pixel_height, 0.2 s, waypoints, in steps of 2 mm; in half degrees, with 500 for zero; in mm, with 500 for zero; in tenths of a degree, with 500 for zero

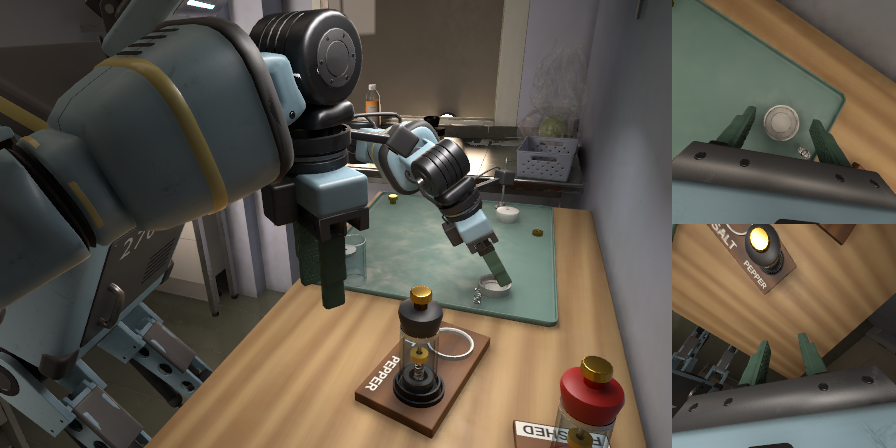R -27 232 380, 0 100 0, 48 0 -88, 39. L 258 399 683, 50 87 -3, -5 0 -100, 76. Base. Camera 1272, -2 41 91, 100 5 0

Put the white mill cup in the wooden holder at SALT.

L494274428 B500500500
